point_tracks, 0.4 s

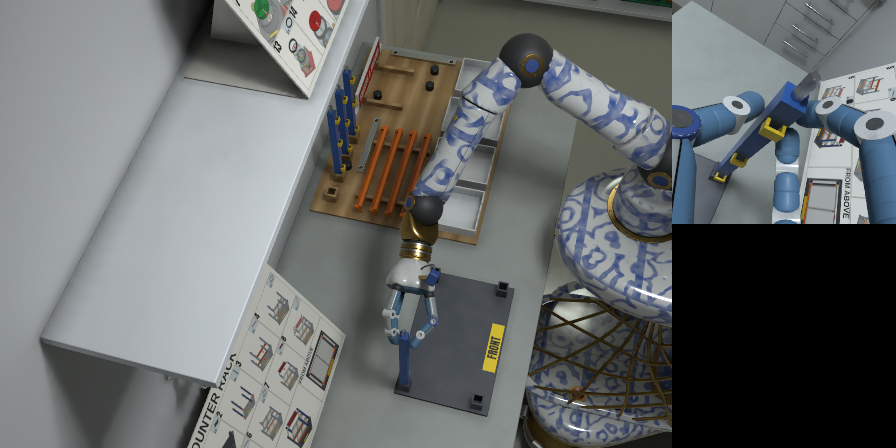R 120 213 1590, -18 97 -13, -97 -16 19, 20, tips 0 -24 147, 12 9 144, -11 9 144. Base. Camera 1684, -8 -54 -84
0: (410.8, 274.3, 1.606)
1: (410.5, 339.8, 1.586)
2: (389.2, 336.0, 1.594)
3: (0.000, -0.024, 0.147)
4: (0.012, 0.009, 0.144)
5: (-0.011, 0.009, 0.144)
base: (0.000, 0.000, 0.000)

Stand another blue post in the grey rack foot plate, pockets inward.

0: (411.1, 270.8, 1.607)
1: (414.4, 336.9, 1.586)
2: (386.0, 331.8, 1.596)
3: (0.000, -0.025, 0.146)
4: (0.022, 0.012, 0.146)
5: (-0.021, 0.012, 0.147)
